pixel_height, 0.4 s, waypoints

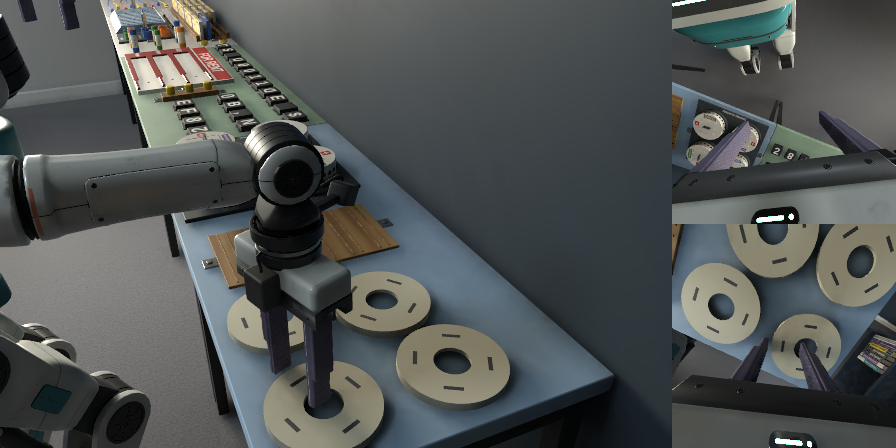R -51 470 469, 0 100 0, 67 0 -74, 58. L -525 198 1094, 0 100 0, -81 0 59, 128. Base. Camera 483, -1 51 86, 100 2 0

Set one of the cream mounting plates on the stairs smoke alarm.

R298378009500500500495 L048017285 B500500500
